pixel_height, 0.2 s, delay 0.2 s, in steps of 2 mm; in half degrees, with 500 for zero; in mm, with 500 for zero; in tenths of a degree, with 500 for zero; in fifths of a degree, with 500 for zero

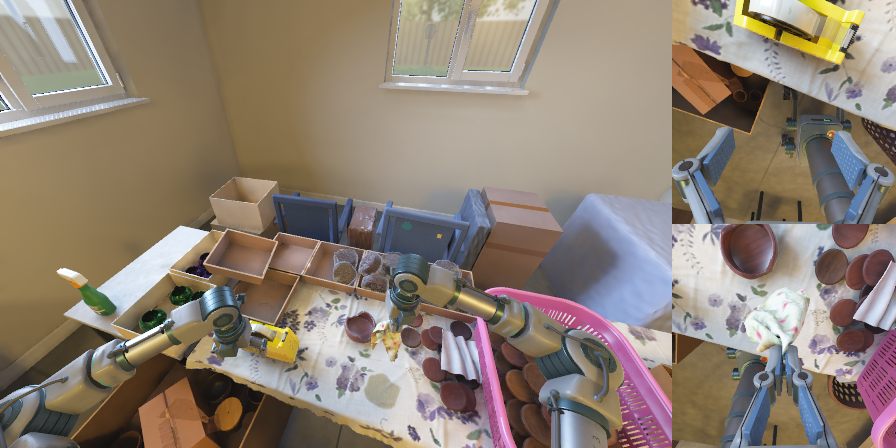R 163 623 351, 0 100 1, 100 0 6, 2. L -244 669 297, 0 100 0, 100 0 5, 96. Base. Head -3 37. Camera 1591, 0 61 79, 100 0 0

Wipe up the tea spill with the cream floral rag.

R394326484499500500503 L243354461500500500500 B500500500
